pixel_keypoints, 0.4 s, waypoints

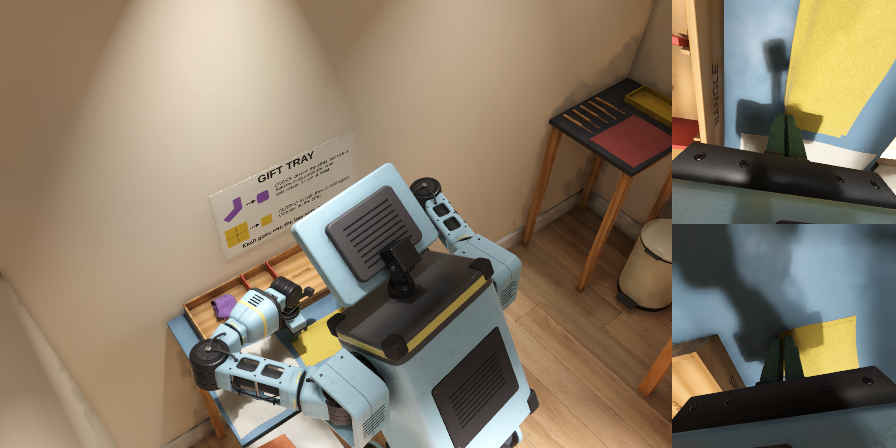R 48 247 1957, 6 72 69, 56 55 -62, 5. L -127 337 1880, 6 72 70, 56 55 -62, 2. Base. Camera 1623, -3 -68 -73

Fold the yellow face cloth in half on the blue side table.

R509572508504600514513615507 L449621509456664507447647515 B500500500
